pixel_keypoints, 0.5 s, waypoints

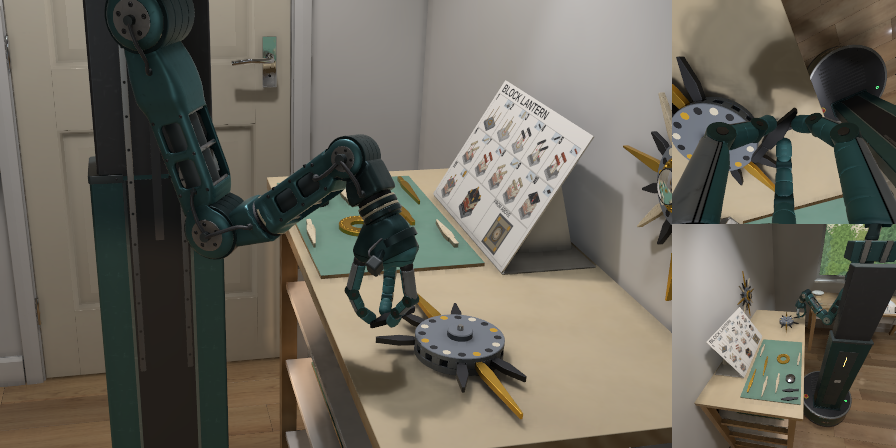R 71 135 1389, -3 92 38, -73 -28 63, 21, tips 0 -18 152, 16 9 152, -16 9 152. Base. Camera 742, 2 -92 -39

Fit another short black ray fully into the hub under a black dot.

R549521502552633505538625498t500504498i499499500m502497499 B563500505
